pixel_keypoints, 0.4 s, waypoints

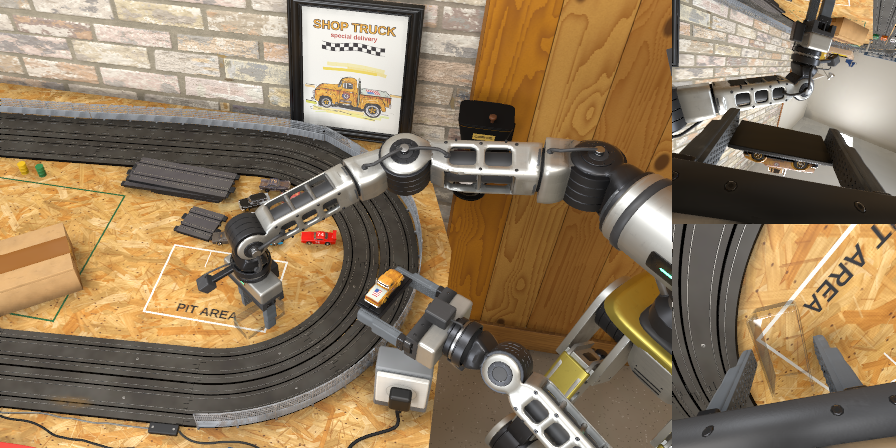R -144 160 1288, 1 67 74, -66 -56 51, 60. L 74 109 1058, -80 -44 41, -60 59 -54, 89. Camera 1083, 0 -67 -74

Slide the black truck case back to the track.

R433493395454584403423546403 L615664500528637502565574498
